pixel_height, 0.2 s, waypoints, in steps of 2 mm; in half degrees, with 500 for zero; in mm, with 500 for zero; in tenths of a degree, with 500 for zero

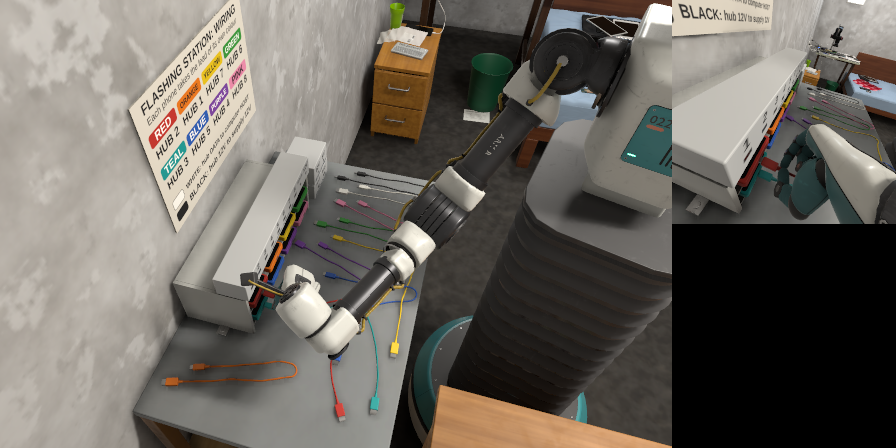R -121 886 553, -41 90 12, 28 0 96, 0, tips 17 37 107, 19 52 109, 7 44 63, -10 42 57, -22 41 52. Base. Camera 1768, 0 76 65, 100 0 0

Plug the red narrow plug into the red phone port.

R275295442500500501501t503520486i505482485m500500500r500500500l500500500 B500500500
